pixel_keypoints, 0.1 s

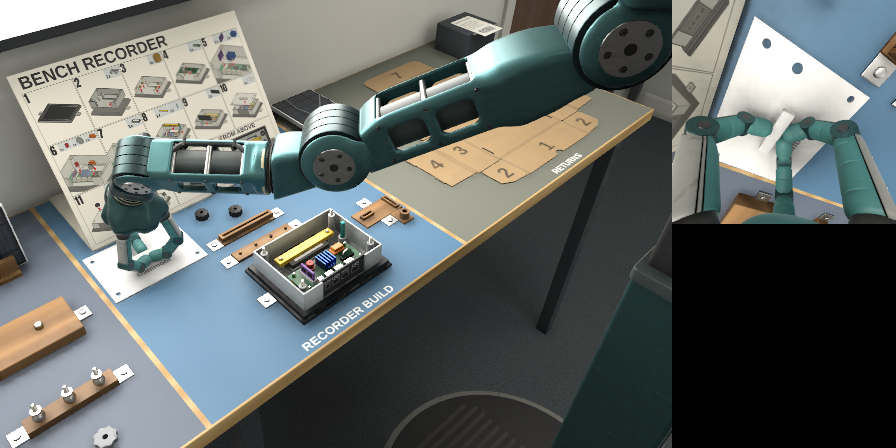R -309 61 978, 0 76 65, 67 48 -56, 9, tips 0 -23 136, 7 4 136, -7 4 136. Base. Camera 1486, 1 -76 -65

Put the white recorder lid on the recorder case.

R296457488309538486316548491t500505497i495497496m504497496 B500500500
